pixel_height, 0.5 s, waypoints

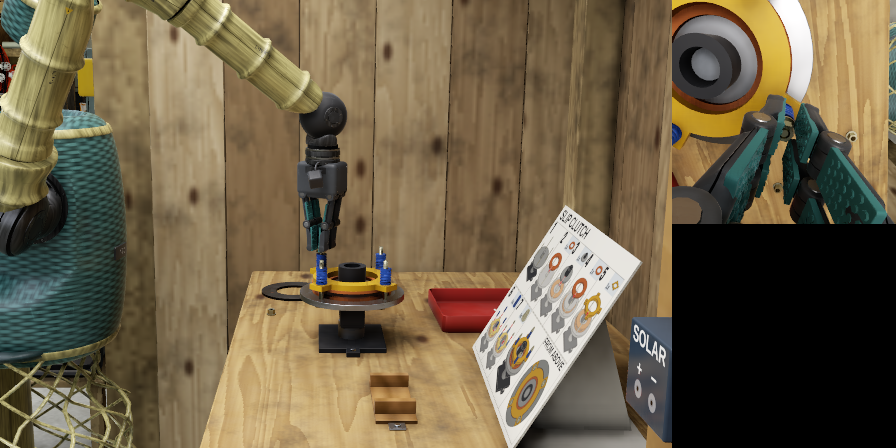R -24 335 1579, -1 100 0, -90 -1 43, 11. Base. Camera 512, 0 19 98, 100 -1 0

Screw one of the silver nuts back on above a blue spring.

R321239176500464500514 B500500500
